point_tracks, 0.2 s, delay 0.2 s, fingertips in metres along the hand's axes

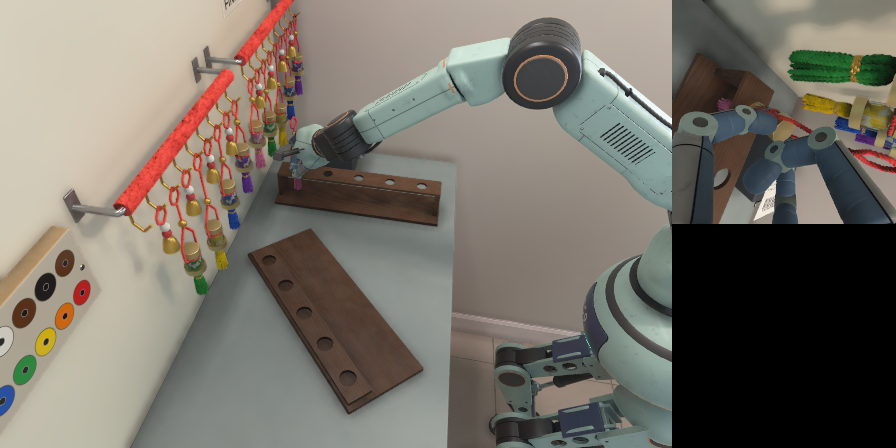R -96 -167 1116, -47 -1 88, 20 -98 9, 26, tips 0 -16 134, -18 -11 95, -22 15 149. Base. Camera 1564, 0 -72 -69
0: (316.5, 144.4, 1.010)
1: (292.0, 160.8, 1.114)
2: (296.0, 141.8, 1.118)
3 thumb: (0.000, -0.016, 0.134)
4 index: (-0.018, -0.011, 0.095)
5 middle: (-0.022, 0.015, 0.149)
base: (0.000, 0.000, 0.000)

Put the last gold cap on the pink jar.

0: (316.6, 144.5, 1.010)
1: (291.7, 162.4, 1.114)
2: (296.3, 140.5, 1.118)
3 thumb: (0.000, -0.023, 0.136)
5 middle: (-0.026, 0.015, 0.148)
